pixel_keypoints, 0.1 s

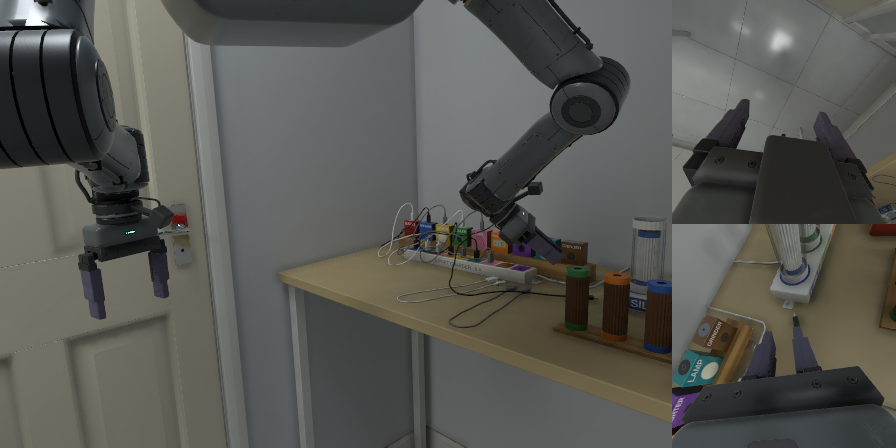R 475 65 1057, 75 66 -9, -37 30 -88, 27. L -317 116 751, 6 98 18, 60 -18 78, 94. Base. Camera 375, -6 -98 -18

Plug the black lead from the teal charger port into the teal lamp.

R674521500721565492723573490 L285497500 B500500500
